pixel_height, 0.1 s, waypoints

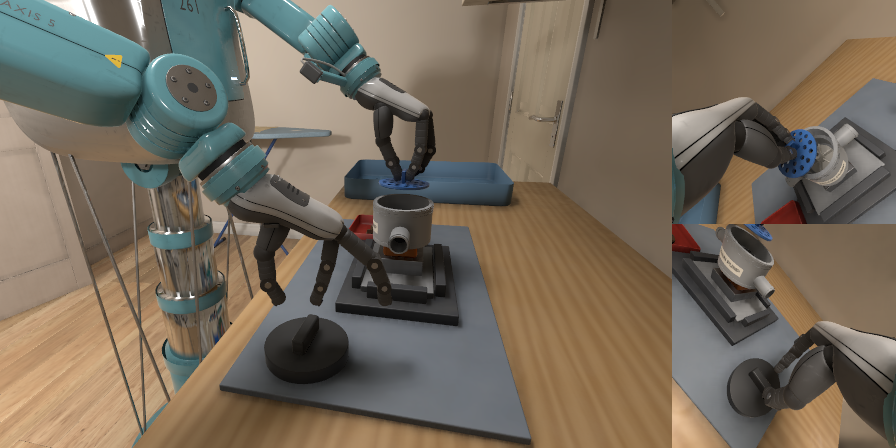R -32 211 345, 0 100 0, 100 0 1, 62, tips 16 13 122, 16 53 126, 5 127 121. L 99 120 533, 7 99 -9, -95 10 30, 1, tips 15 -38 124, 21 -54 125, 4 -54 125. Base. Camera 298, -1 35 94, 100 2 0

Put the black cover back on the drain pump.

R308299081500499500502t500500501i499500500 L403178170506492495499t502481493i499513494m500507496 B500500500
